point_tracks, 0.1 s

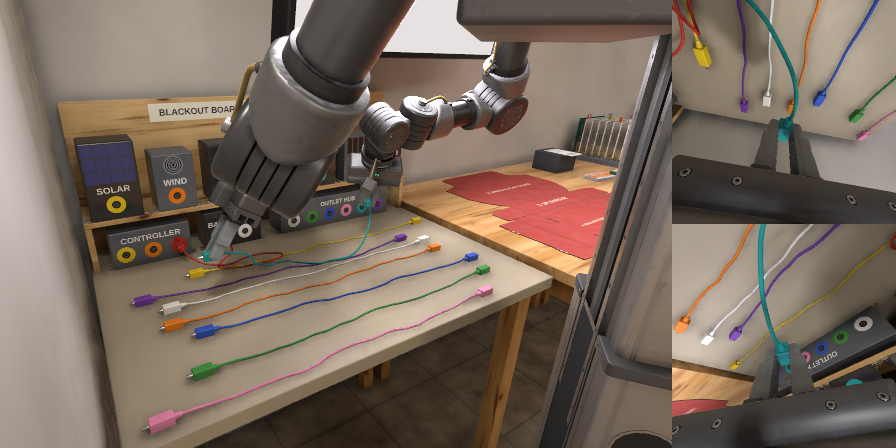R 73 -55 946, -9 61 79, -100 -7 -6, 14. L -211 46 718, -47 88 8, 50 34 -80, 14. Base. Camera 437, 2 -93 -38
0: (375.4, 160.6, 0.851)
1: (374.0, 199.4, 0.947)
2: (359.3, 198.3, 0.945)
10: (245.3, 188.5, 0.709)
11: (216.6, 253.4, 0.704)
12: (211.4, 245.8, 0.731)
base: (0.000, 0.000, 0.000)

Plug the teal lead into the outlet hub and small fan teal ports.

0: (374.0, 160.8, 0.853)
1: (369.9, 199.4, 0.948)
2: (361.2, 198.7, 0.947)
10: (244.0, 189.0, 0.711)
11: (214.4, 252.3, 0.711)
12: (211.4, 247.8, 0.727)
base: (-0.035, 0.000, 0.000)
